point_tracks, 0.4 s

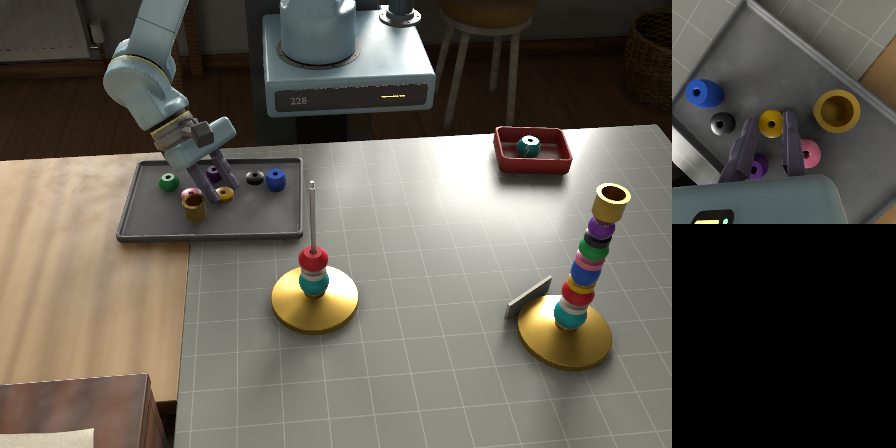R -178 -46 993, 49 83 25, -60 54 -59, 28. Camera 656, 0 -74 -67
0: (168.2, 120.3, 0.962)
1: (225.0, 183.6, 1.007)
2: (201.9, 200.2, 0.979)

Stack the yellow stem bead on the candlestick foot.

0: (166.3, 109.1, 0.948)
1: (217.4, 178.5, 0.984)
2: (207.5, 185.5, 0.972)
